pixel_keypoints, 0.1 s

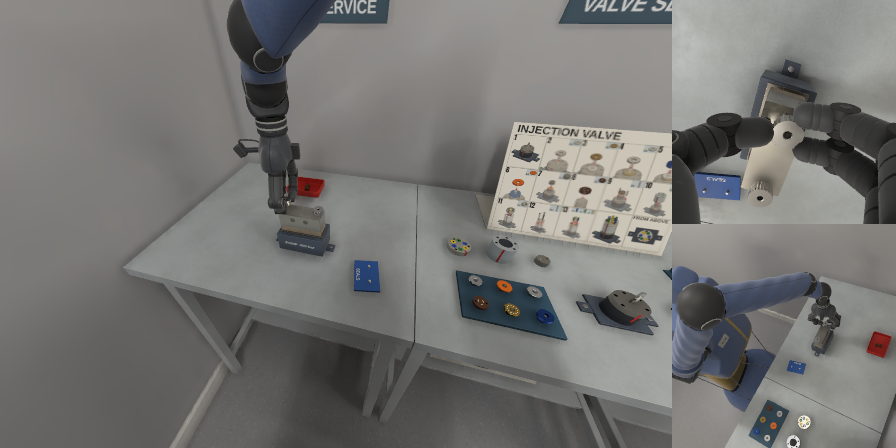R -127 -50 599, 0 76 65, 2 -65 76, 14, tips 0 -19 158, 15 16 159, -15 18 159. Base. Head 3 40. Camera 479, 0 -76 -65

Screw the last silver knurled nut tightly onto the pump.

R441404504448475512449468494t500505498i500498499m500494497 B500500500 E501500
